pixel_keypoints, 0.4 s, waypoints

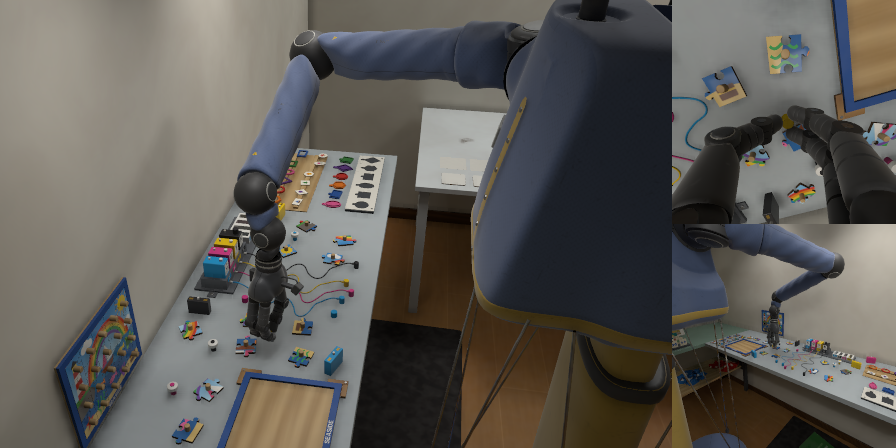R -158 248 1462, -4 87 49, -48 41 -77, 4, tips 0 -13 176, 15 13 178, -15 14 178. Base. Camera 1842, 1 -85 -53

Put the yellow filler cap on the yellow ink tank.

R421542541424601537419606542t500506497i500496498m500496498 B500500500
